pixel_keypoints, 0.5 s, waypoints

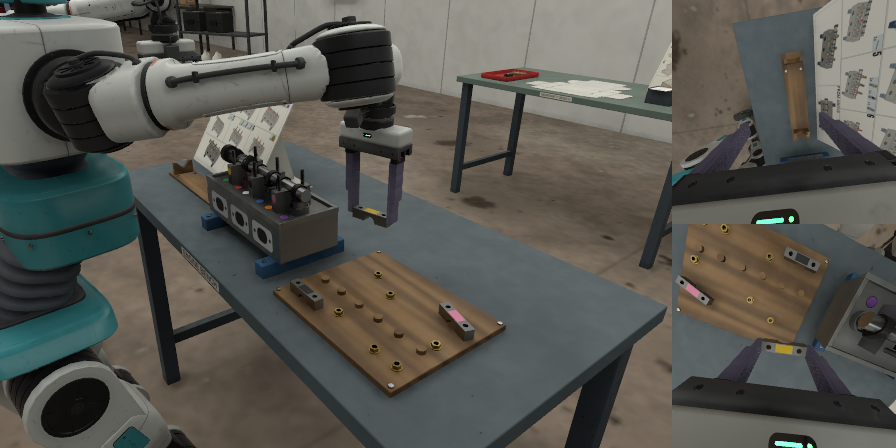R 69 -26 953, 0 90 43, -78 -28 57, 79. L -413 -293 1276, -1 90 43, 80 -25 54, 128. Base. Camera 504, 1 -90 -43

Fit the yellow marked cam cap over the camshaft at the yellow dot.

R503303505526401525481394486 L332255500366323500310333500 B500500500
